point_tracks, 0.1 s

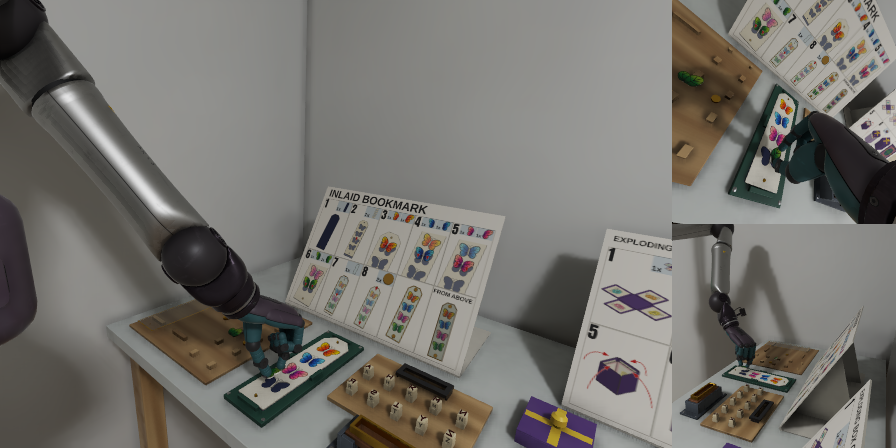R -98 223 600, 4 98 18, 72 -15 68, 4, tips 15 32 125, 16 60 126, 6 44 68, -10 41 60, -22 41 55. Base. Camera 423, 4 -96 -26
0: (267.8, 292.0, 0.578)
1: (266.5, 366.9, 0.591)
2: (279.3, 360.6, 0.608)
3: (0.015, 0.032, 0.125)
4: (0.016, 0.060, 0.126)
5: (0.006, 0.044, 0.068)
6: (-0.010, 0.041, 0.060)
7: (-0.022, 0.041, 0.055)
base: (0.000, 0.000, 0.000)

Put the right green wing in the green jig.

0: (274.5, 297.0, 0.575)
1: (273.6, 371.5, 0.590)
2: (285.2, 367.2, 0.601)
3: (0.015, 0.039, 0.123)
4: (0.016, 0.054, 0.124)
